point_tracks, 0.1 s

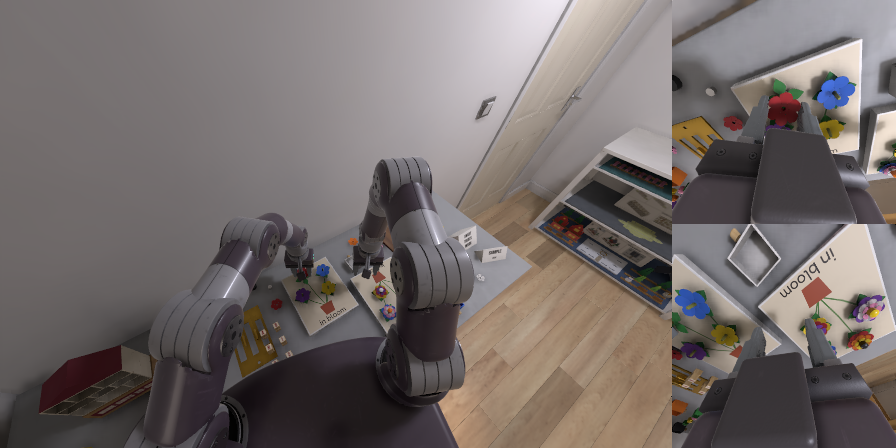R 103 165 855, 0 65 76, 100 -1 1, 58. L -124 179 896, 0 64 77, 100 -2 2, 42. Base. Head -17 50. Camera 872, 0 -64 -77
0: (367.6, 250.6, 0.763)
1: (353.1, 269.8, 0.854)
2: (375.1, 269.5, 0.855)
10: (297.8, 253.7, 0.803)
11: (309.9, 271.0, 0.896)
12: (293.1, 271.4, 0.895)
base: (0.000, 0.000, 0.000)
head: (-0.300, 0.869)

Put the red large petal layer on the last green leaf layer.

0: (367.6, 250.6, 0.763)
1: (353.2, 269.8, 0.854)
2: (375.1, 269.5, 0.855)
10: (297.8, 254.2, 0.807)
11: (309.8, 271.5, 0.899)
12: (293.2, 271.8, 0.898)
head: (-0.298, 0.869)
